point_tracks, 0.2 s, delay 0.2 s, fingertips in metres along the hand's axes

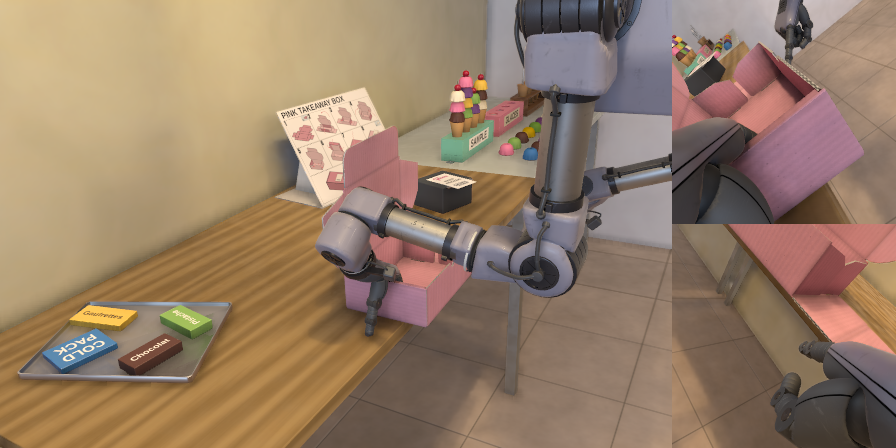R 452 111 1388, 5 93 37, -99 1 11, 0, tips 33 78 92, 30 142 99, 5 40 64, -11 38 58, -27 36 54. L 92 169 1158, 7 91 40, -52 38 -76, 96, tips 15 12 123, 26 -106 124, 5 -107 125, -16 -107 122, -40 -101 104. Base. Camera 1387, -6 -93 -37
0: (538.8, 223.0, 1.344)
1: (539.7, 272.4, 1.387)
2: (530.6, 272.4, 1.389)
3 thumb: (0.033, 0.078, 0.092)
4 index: (0.030, 0.142, 0.099)
5 middle: (0.005, 0.040, 0.064)
6 ring: (-0.011, 0.038, 0.058)
7 little: (-0.027, 0.036, 0.054)
10: (381.2, 256.2, 1.110)
11: (368.9, 328.6, 1.114)
12: (397.5, 298.5, 1.203)
13 thumb: (0.015, 0.012, 0.123)
14 index: (0.026, -0.106, 0.124)
15 middle: (0.005, -0.107, 0.125)
16 ring: (-0.016, -0.107, 0.122)
17 little: (-0.040, -0.101, 0.104)
base: (0.000, 0.000, 0.000)

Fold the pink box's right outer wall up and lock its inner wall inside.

0: (538.4, 223.6, 1.345)
1: (539.6, 272.8, 1.388)
2: (530.4, 272.9, 1.391)
4 index: (0.030, 0.143, 0.098)
5 middle: (0.005, 0.041, 0.064)
10: (383.1, 260.1, 1.119)
11: (370.2, 332.5, 1.116)
12: (398.0, 304.6, 1.208)
13 thumb: (0.015, 0.013, 0.123)
14 index: (0.026, -0.106, 0.125)
15 middle: (0.005, -0.107, 0.127)
17 little: (-0.040, -0.102, 0.103)
